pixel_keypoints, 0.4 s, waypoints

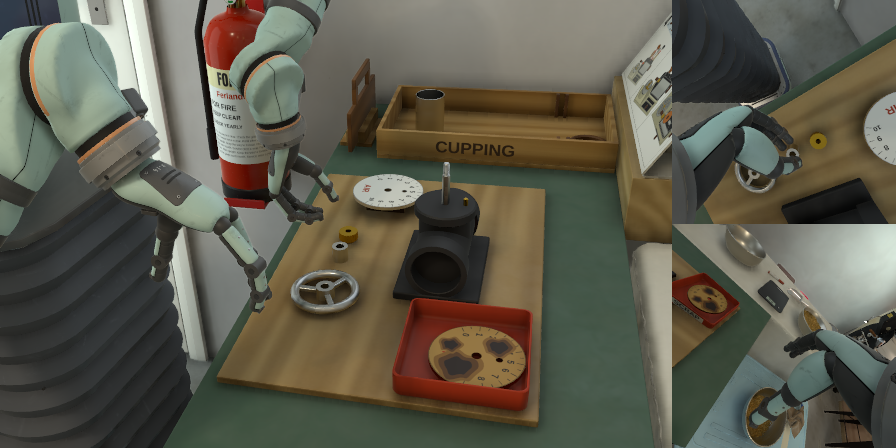R -108 49 640, 4 86 51, 92 16 -35, 81, tips 13 -10 103, 18 89 104, 3 90 105. L -17 -28 1054, 76 55 36, 65 -67 -36, 18, tips 13 -24 104, 18 -55 105, 4 -55 105. Base. Camera 599, -5 -86 -51

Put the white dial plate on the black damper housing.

R352392501322569500425601500 L430366578502418580485448579t500501500i500500500m500500500 B500500500
